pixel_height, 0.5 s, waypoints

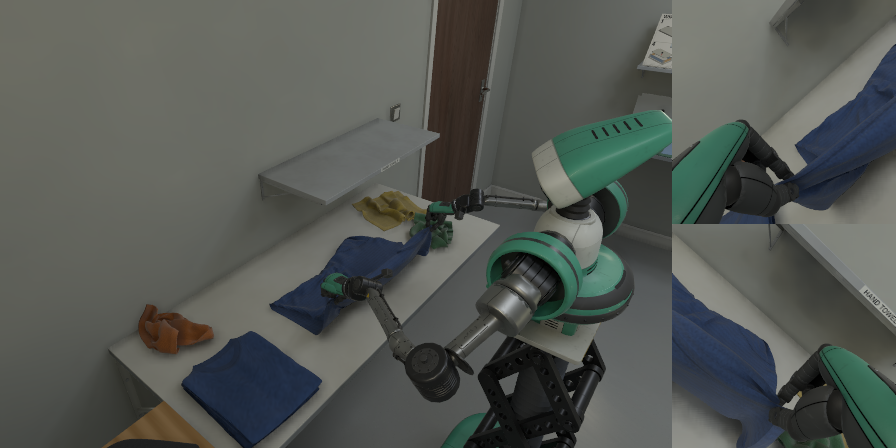R 338 980 1538, -25 96 16, -81 -30 50, 0, tips 15 36 125, 17 51 126, 6 45 63, -10 43 56, -22 42 51. L -22 967 1121, -20 95 25, 60 32 -73, 0, tips 15 -36 125, 17 -52 126, 7 -45 63, -10 -43 56, -22 -42 51. Base. Camera 1170, -1 53 85, 100 2 0

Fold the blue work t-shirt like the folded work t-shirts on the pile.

R418214231507498510500t503526489i505476488m500500500r500500500l500500500 L312273273514502511500t503472489i505525489m500500500r500500500l501501501 B500500500
